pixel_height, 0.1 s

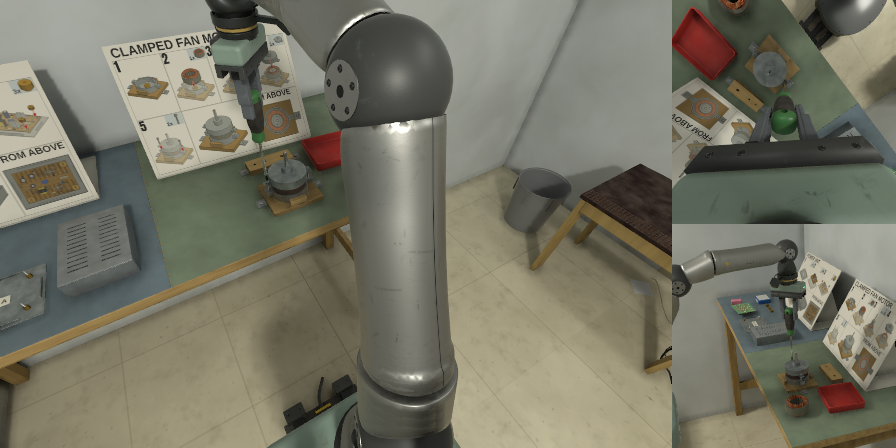R -152 301 566, 0 100 0, -19 0 -98, 32. Base. Camera 539, 0 74 67, 100 0 0

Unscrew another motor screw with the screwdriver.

R251106238499557500492 B500500500
